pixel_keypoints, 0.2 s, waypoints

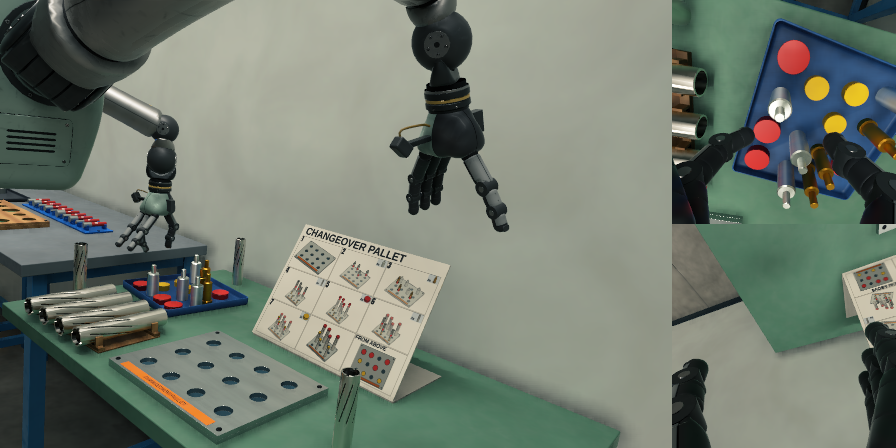R 177 -21 792, 18 92 36, -55 -22 81, 126, tips 0 -75 145, 23 74 147, 0 74 147, -23 74 147. L -490 56 1499, -13 97 19, 52 -9 85, 58, tips 0 43 145, 23 -102 130, 0 -33 147, -23 -102 130. Base. Camera 524, 12 -98 -18

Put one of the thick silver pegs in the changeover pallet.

R613355499660492500587463500i500500500m500500500 L324464500329527494312532506t500491499i500500500m500509498r500500500 B500499500
